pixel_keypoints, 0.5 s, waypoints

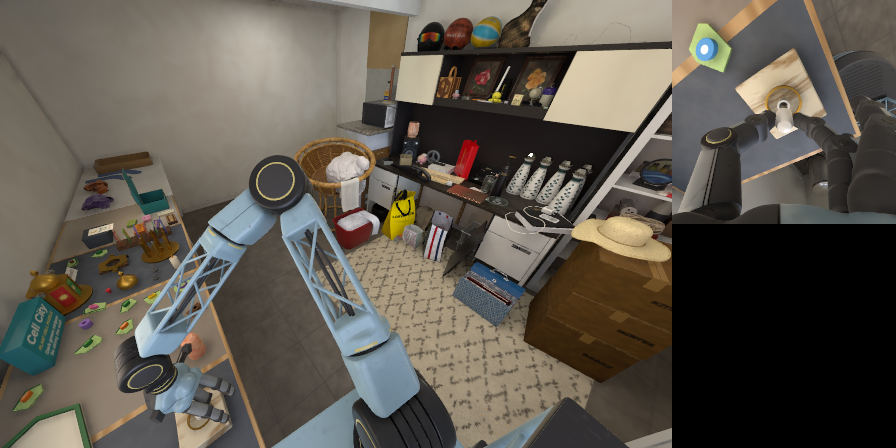R -403 509 627, 0 81 58, 100 -3 4, 18, tips 0 -21 175, 30 95 176, 0 20 177, -30 97 176. Base. Camera 894, 0 -81 -58

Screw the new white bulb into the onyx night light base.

R338748497352772498361772497t500513495i500500500m500480492 B500500500
